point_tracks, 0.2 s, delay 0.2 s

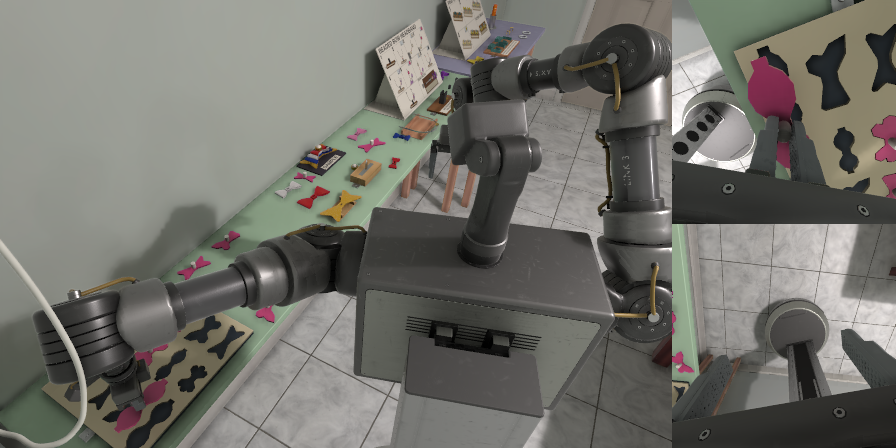R 291 -117 1097, 0 75 67, 98 13 -15, 110. L -425 380 982, 1 75 67, -44 -59 67, 13. Base. Camera 1953, 0 -75 -66
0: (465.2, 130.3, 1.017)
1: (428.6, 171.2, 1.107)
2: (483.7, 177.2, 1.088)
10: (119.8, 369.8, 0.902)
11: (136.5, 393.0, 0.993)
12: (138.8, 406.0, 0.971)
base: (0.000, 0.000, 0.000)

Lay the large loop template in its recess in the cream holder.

0: (465.0, 129.8, 1.022)
1: (428.5, 170.7, 1.111)
2: (483.4, 176.7, 1.092)
10: (120.8, 368.0, 0.905)
11: (137.6, 394.1, 0.991)
12: (139.0, 401.9, 0.978)
base: (-0.009, 0.000, 0.004)
